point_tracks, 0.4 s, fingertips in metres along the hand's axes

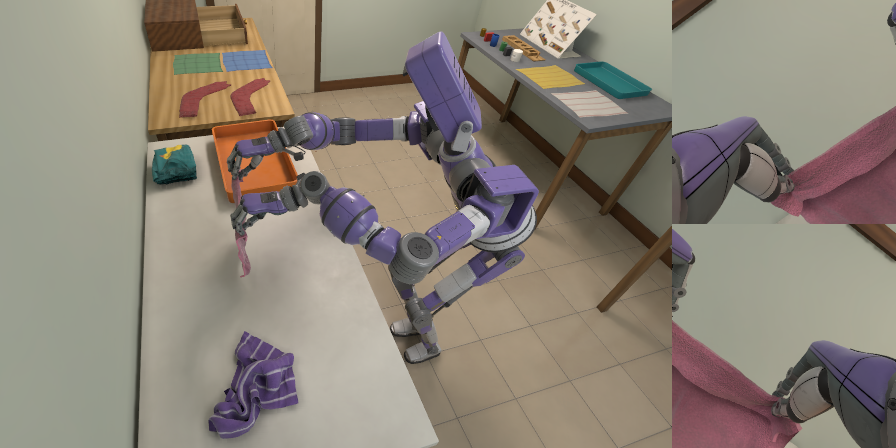R -291 -145 1178, -55 70 46, -77 -21 -60, 0, tips 16 38 125, 22 54 127, 1 52 126, -12 47 122. L -244 2 1039, -56 66 50, 80 26 54, 0, tips 14 -39 124, 21 -52 126, 3 -54 126, -12 -47 121. Base. Camera 1034, 5 -70 -71
0: (254.8, 141.4, 1.123)
1: (239.3, 174.7, 1.184)
2: (233.1, 172.8, 1.172)
3 thumb: (0.016, 0.038, 0.125)
4 index: (0.022, 0.054, 0.127)
5 middle: (0.001, 0.052, 0.126)
6 ring: (-0.012, 0.047, 0.122)
10: (262.6, 191.3, 0.979)
11: (244.4, 224.7, 1.044)
12: (237.3, 222.7, 1.033)
13 thumb: (0.014, -0.039, 0.124)
14 index: (0.021, -0.052, 0.126)
15 middle: (0.003, -0.054, 0.126)
16 ring: (-0.012, -0.047, 0.121)
base: (0.000, 0.000, 0.000)

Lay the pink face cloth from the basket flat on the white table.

0: (254.5, 141.6, 1.124)
1: (239.1, 174.8, 1.185)
2: (232.9, 172.9, 1.173)
3 thumb: (0.020, 0.076, 0.107)
4 index: (0.018, 0.028, 0.114)
5 middle: (0.004, 0.041, 0.120)
10: (262.4, 191.6, 0.979)
11: (244.2, 225.0, 1.044)
12: (237.1, 222.9, 1.033)
13 thumb: (0.020, -0.073, 0.107)
14 index: (0.019, -0.031, 0.116)
15 middle: (0.005, -0.043, 0.120)
base: (-0.016, -0.038, 0.044)
